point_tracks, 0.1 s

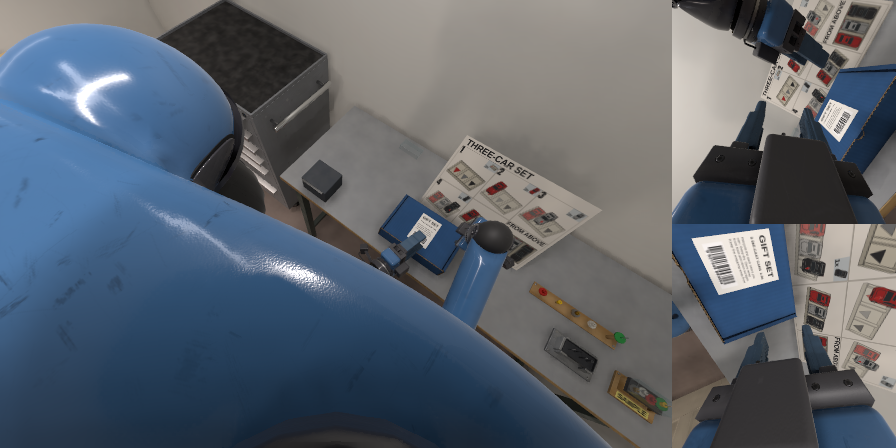R 397 36 749, 26 3 97, 56 -82 -13, 50. L 237 50 710, 81 -55 21, 13 52 84, 50. Base. Camera 887, 0 -38 -93
0: (476.8, 235.7, 0.633)
1: (457.9, 244.2, 0.753)
2: (472.4, 225.5, 0.744)
10: (385.3, 264.6, 0.684)
11: (415.3, 245.6, 0.739)
12: (419.0, 234.5, 0.680)
base: (0.000, 0.000, 0.000)

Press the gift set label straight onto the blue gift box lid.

done
